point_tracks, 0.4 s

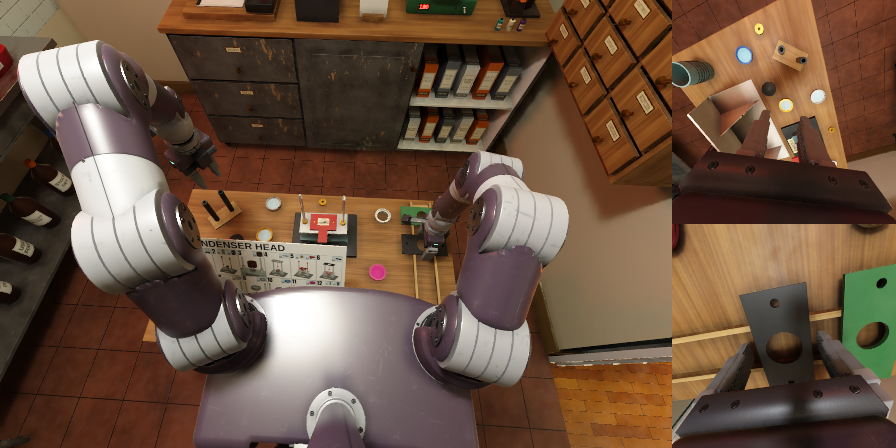R 295 67 986, 0 47 88, 6 -88 47, 89. L -331 -121 762, 0 45 89, 58 -73 37, 39. Base. Head 3 63. Camera 935, 0 -45 -89
0: (433.9, 226.6, 0.880)
1: (424.8, 258.4, 0.961)
2: (422.0, 228.5, 1.012)
10: (185.9, 144.0, 0.655)
11: (215.3, 168.6, 0.772)
12: (198.4, 183.9, 0.751)
base: (0.000, 0.000, 0.000)
head: (0.051, 1.099)

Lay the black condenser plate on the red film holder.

0: (434.0, 226.3, 0.879)
1: (424.4, 254.0, 0.967)
2: (422.4, 231.7, 1.005)
10: (186.0, 144.0, 0.655)
11: (215.4, 168.5, 0.773)
12: (198.5, 183.8, 0.751)
head: (0.050, 1.097)
